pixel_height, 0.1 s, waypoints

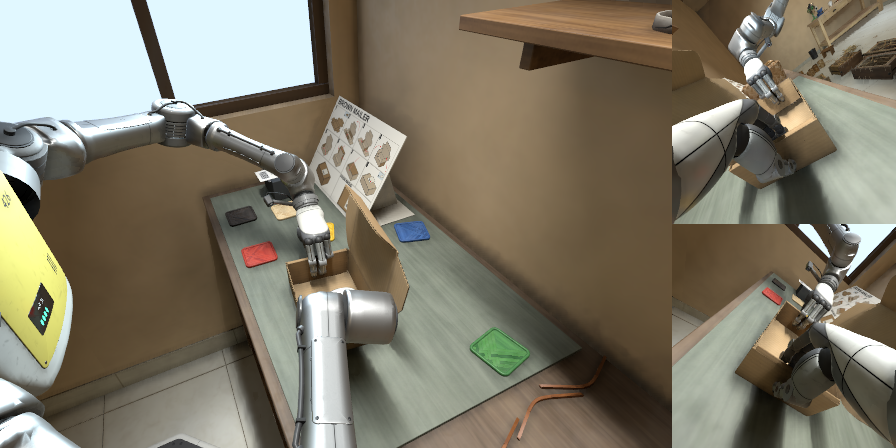R -32 633 516, -4 99 13, -28 -14 95, 19, tips 16 34 133, 25 69 135, 7 70 134, -11 45 66. L -89 638 725, 7 97 -24, -34 25 91, 22, tips 15 -32 134, 26 -70 135, 7 -70 135, -10 -43 71. Base. Camera 690, -3 58 82, 100 6 0

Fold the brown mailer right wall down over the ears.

R338331061518500505483t501517495i499490497m499491497r500501497 L314270040500501505499t500500500i500500500m500501500r500500508 B500500500
